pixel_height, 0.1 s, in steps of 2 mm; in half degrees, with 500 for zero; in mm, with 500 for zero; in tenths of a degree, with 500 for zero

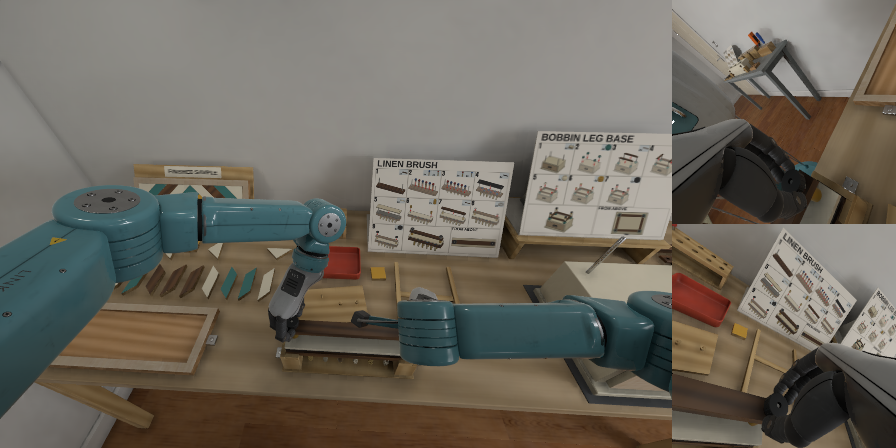R 147 504 250, 0 100 0, 49 0 87, 26, tips 15 27 124, 22 67 125, 4 67 125. L -88 502 262, -1 100 1, 47 0 88, 25, tips 15 -26 125, 21 -67 126, 4 -65 126. Base. Camera 1425, 0 67 74, 100 0 0

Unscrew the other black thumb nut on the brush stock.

R410326460500487500494t500501500i500496500m500496500 L291320462500486500482t500495499i500503500m500503500 B500500500
